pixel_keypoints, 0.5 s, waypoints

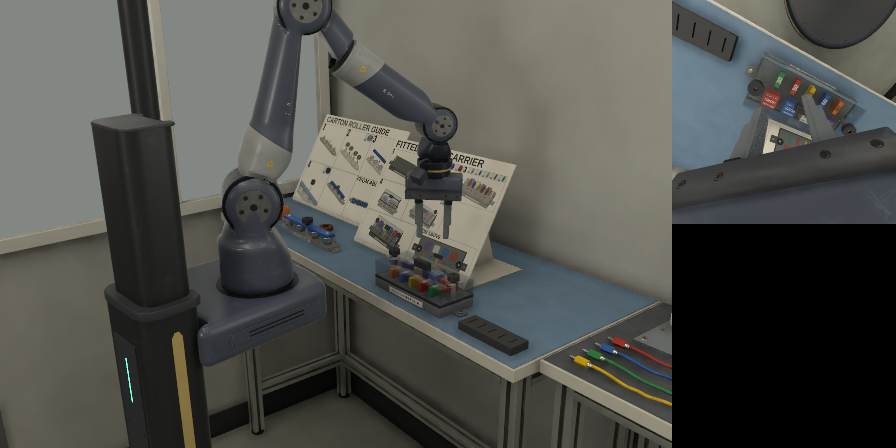R 198 15 1380, 2 95 32, -98 -5 20, 42. Base. Camera 636, -3 -95 -32

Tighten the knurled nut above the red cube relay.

done
